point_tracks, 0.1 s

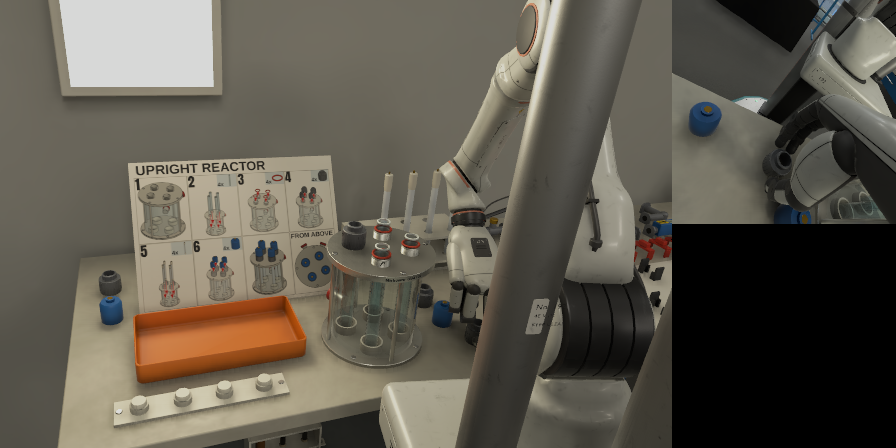R 274 198 1066, -6 90 43, 14 43 -89, 51, tips 21 30 176, 34 102 178, 9 103 177, -14 57 93, -30 56 84. Base. Camera 642, 7 -90 -42
0: (488.1, 271.5, 1.014)
1: (470.1, 314.5, 1.097)
2: (483.8, 336.5, 1.034)
3: (0.021, 0.030, 0.176)
4: (0.034, 0.102, 0.178)
5: (0.009, 0.103, 0.177)
6: (-0.014, 0.057, 0.093)
7: (-0.030, 0.056, 0.084)
base: (0.000, 0.000, 0.000)

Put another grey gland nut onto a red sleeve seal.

0: (488.1, 271.5, 1.014)
1: (470.8, 315.5, 1.094)
2: (483.1, 335.3, 1.037)
3: (0.021, 0.034, 0.176)
4: (0.034, 0.097, 0.178)
5: (0.009, 0.099, 0.177)
6: (-0.014, 0.058, 0.093)
7: (-0.030, 0.056, 0.083)
